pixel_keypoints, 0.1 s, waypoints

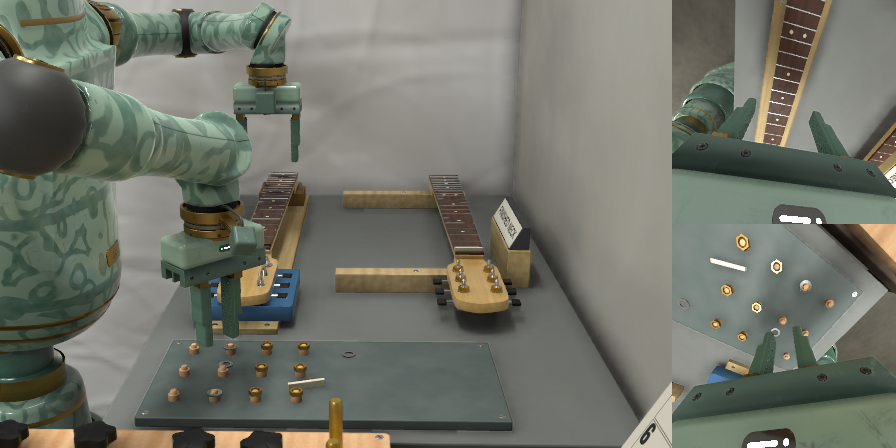R -136 122 1027, 0 95 30, -73 20 -65, 26. L -114 -119 1531, 1 96 29, 100 0 -3, 75. Base. Camera 469, -1 -96 -29

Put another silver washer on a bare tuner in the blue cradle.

R373543451395689453361707451 L431292501461396500406396500 B500500500
